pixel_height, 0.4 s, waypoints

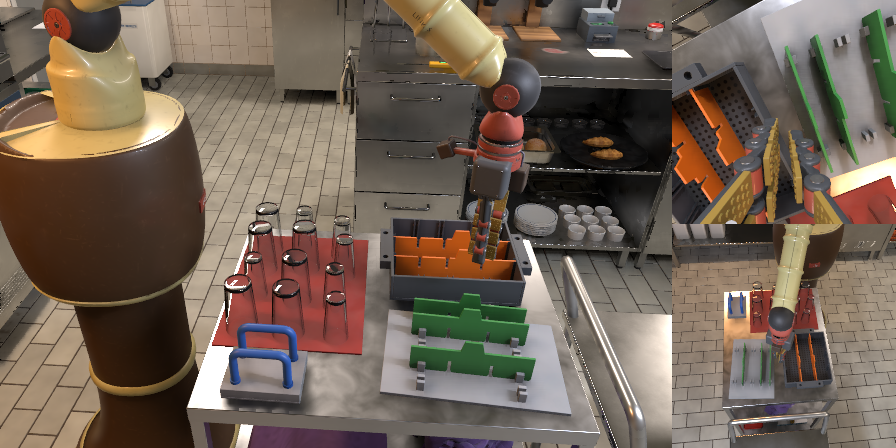R 243 560 793, -1 100 0, -46 0 -89, 9. Base. Camera 699, 0 54 84, 100 0 0

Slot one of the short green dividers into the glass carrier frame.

R477272115500463500513 B500500500
